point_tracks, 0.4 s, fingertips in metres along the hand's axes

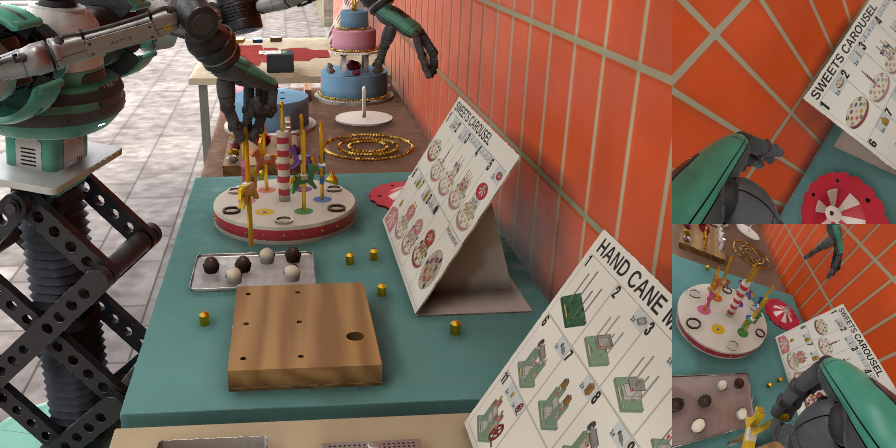R -145 -143 1250, 0 93 36, 59 -30 75, 1, tips 15 39 123, 21 54 126, 7 57 125, -10 40 66, -22 39 59. L 143 -328 1690, 0 93 37, -92 -14 37, 96, tips 15 12 123, 21 -106 124, 4 -106 125, -13 -107 122, -28 -104 102. Base. Camera 573, -1 -93 -37
0: (239.3, 55.9, 1.206)
1: (238.3, 134.0, 1.242)
2: (247.5, 131.1, 1.258)
3 thumb: (0.015, 0.039, 0.123)
4 index: (0.021, 0.054, 0.126)
5 middle: (0.007, 0.057, 0.125)
6 ring: (-0.010, 0.040, 0.066)
7 little: (-0.022, 0.039, 0.059)
10: (403.7, 11.6, 1.646)
11: (376.5, 67.4, 1.711)
12: (428.1, 71.4, 1.669)
13 thumb: (0.015, 0.012, 0.123)
14 index: (0.021, -0.106, 0.124)
15 middle: (0.004, -0.106, 0.125)
16 ring: (-0.013, -0.107, 0.122)
17 little: (-0.028, -0.104, 0.102)
base: (0.000, 0.000, 0.000)

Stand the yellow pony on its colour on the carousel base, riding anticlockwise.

0: (242.3, 49.5, 1.264)
1: (240.7, 123.9, 1.302)
2: (251.3, 122.1, 1.313)
3 thumb: (0.015, 0.042, 0.122)
4 index: (0.021, 0.051, 0.125)
5 middle: (0.007, 0.056, 0.125)
7 little: (-0.021, 0.039, 0.059)
10: (403.6, 11.6, 1.646)
11: (376.3, 67.4, 1.711)
12: (427.9, 71.4, 1.669)
